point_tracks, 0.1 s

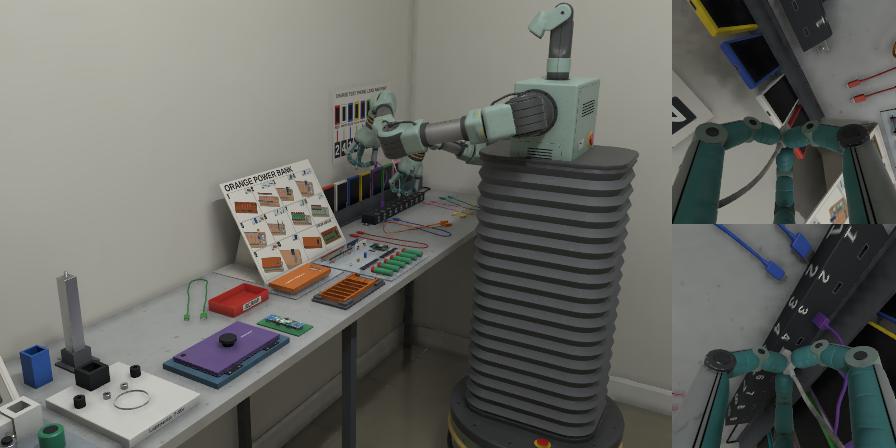R 237 -113 2413, -31 83 46, -78 -50 38, 10, tips 0 -5 132, 14 8 132, -14 8 132. L 72 -202 2234, -35 79 50, 76 55 -34, 7, tips 0 8 131, 12 -6 132, -12 -6 133. Base. Camera 679, 0 -96 -29
0: (410.9, 164.0, 2.358)
1: (402.4, 194.3, 2.408)
2: (395.9, 190.5, 2.419)
3: (0.000, -0.005, 0.132)
4: (0.014, 0.008, 0.132)
5: (-0.014, 0.008, 0.132)
10: (369.0, 133.7, 2.174)
11: (359.0, 166.0, 2.230)
12: (352.8, 161.9, 2.239)
13: (0.000, 0.008, 0.131)
14: (0.012, -0.006, 0.132)
15: (-0.012, -0.006, 0.133)
base: (0.000, 0.000, 0.000)

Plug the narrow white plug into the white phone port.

0: (403.2, 167.7, 2.380)
1: (393.5, 196.9, 2.431)
2: (389.2, 194.3, 2.439)
3: (-0.001, 0.001, 0.127)
4: (-0.013, 0.001, 0.109)
5: (0.014, 0.001, 0.107)
10: (366.0, 133.0, 2.180)
11: (356.6, 165.5, 2.235)
12: (350.6, 161.6, 2.244)
13: (0.000, -0.007, 0.118)
14: (-0.012, 0.007, 0.110)
15: (0.013, 0.007, 0.110)
